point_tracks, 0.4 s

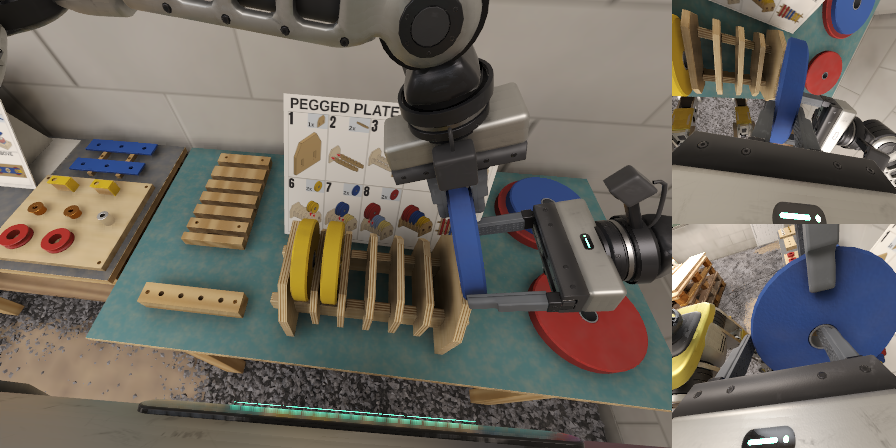R 165 47 355, -90 15 40, 11 -82 56, 85. L 142 -24 337, 40 55 73, 91 -15 -39, 26. Base. Head 4 56. Camera 588, 0 -56 -83
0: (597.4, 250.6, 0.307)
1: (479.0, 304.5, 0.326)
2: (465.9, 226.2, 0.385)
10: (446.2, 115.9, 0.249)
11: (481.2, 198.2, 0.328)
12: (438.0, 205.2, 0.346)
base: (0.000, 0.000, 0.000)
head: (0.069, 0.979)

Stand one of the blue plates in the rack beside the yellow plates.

0: (607.1, 250.2, 0.304)
1: (486.8, 304.4, 0.323)
2: (472.6, 225.4, 0.382)
10: (445.9, 112.7, 0.246)
11: (470.1, 198.0, 0.329)
12: (451.1, 201.3, 0.337)
head: (0.069, 0.977)
